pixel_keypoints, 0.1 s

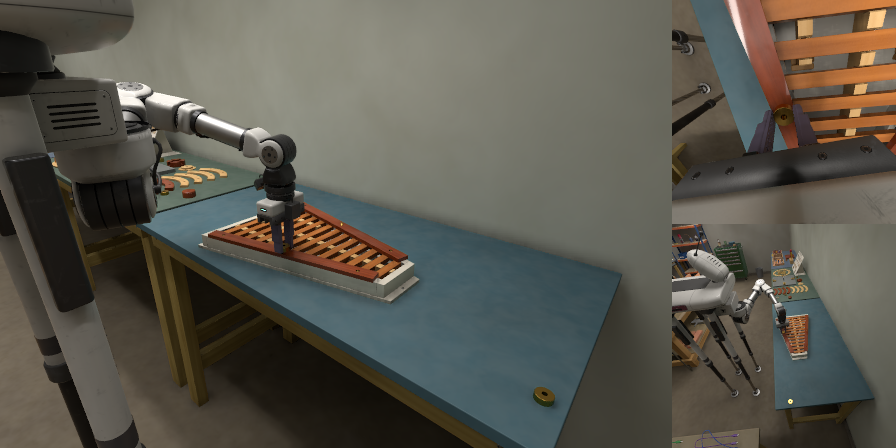R -124 50 911, 1 92 39, 56 -32 76, 26. Base. Camera 468, -1 -92 -39

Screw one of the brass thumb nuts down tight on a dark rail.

R444458500444531513451527487
